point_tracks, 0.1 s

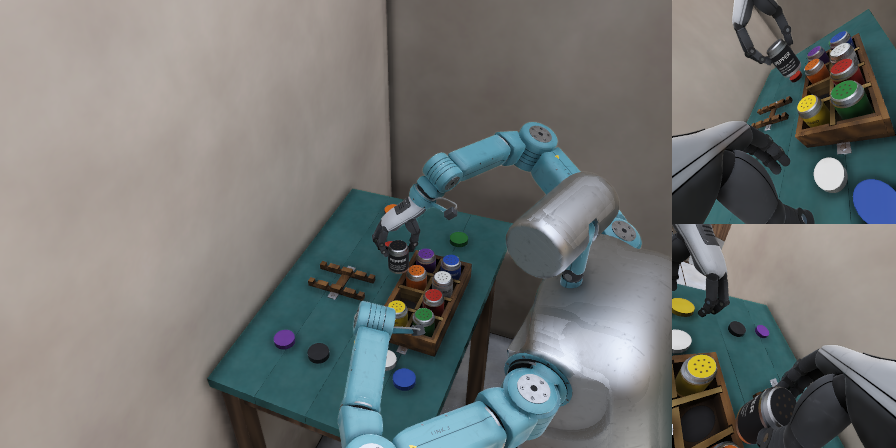R 148 59 1497, 7 78 62, -99 12 -3, 43, tips 15 17 124, 22 76 125, 4 74 125. L 79 266 1361, 9 77 63, 22 60 -77, 56, tips 15 -11 125, 21 -82 126, 4 -82 125. Base. Camera 2004, -8 -78 -62
0: (396.5, 207.9, 1.422)
1: (410.2, 246.2, 1.498)
2: (384.0, 249.3, 1.496)
3: (0.015, 0.017, 0.124)
4: (0.022, 0.076, 0.125)
5: (0.004, 0.074, 0.125)
10: (368.5, 307.4, 1.285)
11: (376.3, 358.9, 1.331)
12: (366.9, 332.7, 1.390)
13: (0.015, -0.011, 0.125)
14: (0.021, -0.082, 0.126)
15: (0.004, -0.082, 0.125)
base: (0.000, 0.000, 0.000)

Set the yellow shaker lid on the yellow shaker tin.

0: (403.0, 223.8, 1.401)
1: (413.6, 262.1, 1.477)
2: (393.6, 265.4, 1.473)
3: (0.015, 0.030, 0.122)
4: (0.021, 0.066, 0.123)
5: (0.004, 0.070, 0.124)
10: (356.5, 328.1, 1.273)
11: (364.1, 379.8, 1.318)
12: (355.2, 352.3, 1.377)
13: (0.015, -0.011, 0.124)
